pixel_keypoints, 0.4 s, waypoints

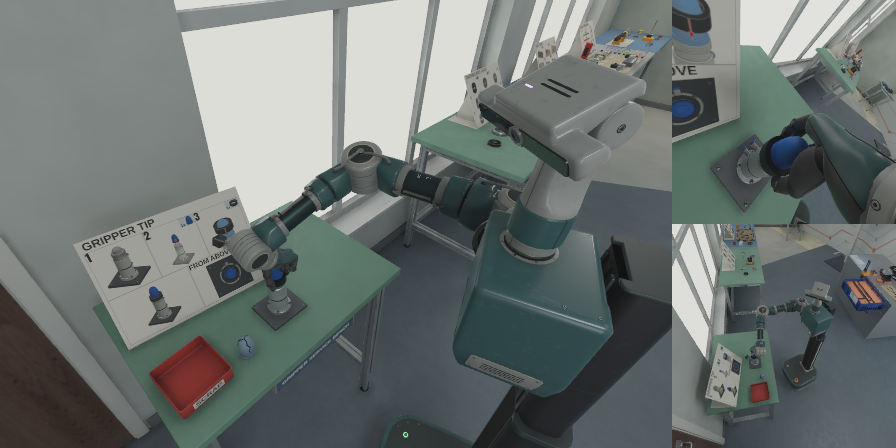R -156 143 952, -1 78 63, 40 -57 72, 50, tips 9 13 124, 24 80 125, 6 76 125, -11 43 56, -22 42 51. Base. Camera 844, 1 -78 -63

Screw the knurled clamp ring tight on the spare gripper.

R436518486432584484448556490t501497500i500504500m500505500r500499500l501499501 B500500500
